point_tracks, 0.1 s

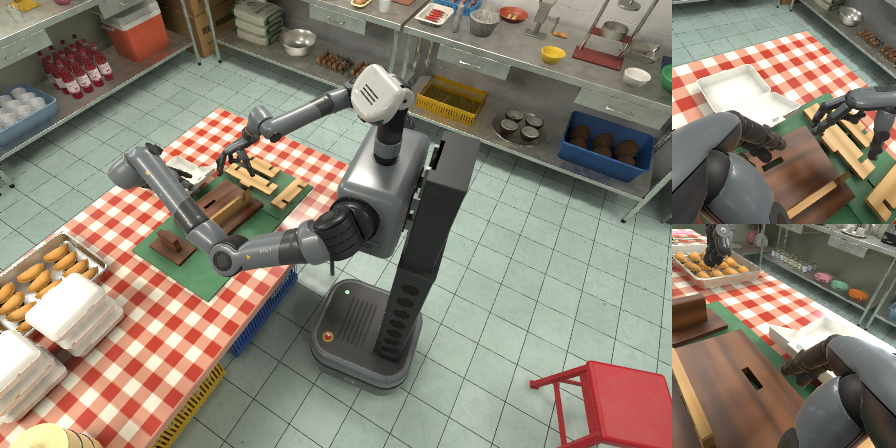R -362 -186 1408, -2 88 48, -100 -6 7, 96, tips 17 -13 122, 29 105 124, 6 107 125, -13 41 66. L -454 -125 1215, 71 32 63, 52 37 -77, 96, tips 17 12 122, 29 -106 123, 6 -107 125, -18 -104 122. Base. Camera 1920, 2 -60 -80
0: (231.5, 139.2, 1.351)
1: (250.7, 172.5, 1.404)
2: (219.4, 170.8, 1.412)
3: (0.017, -0.013, 0.122)
4: (0.029, 0.105, 0.124)
5: (0.006, 0.107, 0.125)
6: (-0.013, 0.041, 0.066)
10: (151.2, 167.3, 1.140)
11: (194.2, 188.7, 1.170)
12: (185.7, 178.0, 1.260)
13: (0.017, 0.012, 0.122)
14: (0.029, -0.106, 0.123)
15: (0.006, -0.107, 0.125)
16: (-0.018, -0.104, 0.122)
base: (0.000, 0.000, 0.000)

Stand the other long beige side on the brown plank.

4: (0.029, 0.106, 0.124)
13: (0.017, 0.013, 0.122)
16: (-0.018, -0.107, 0.121)
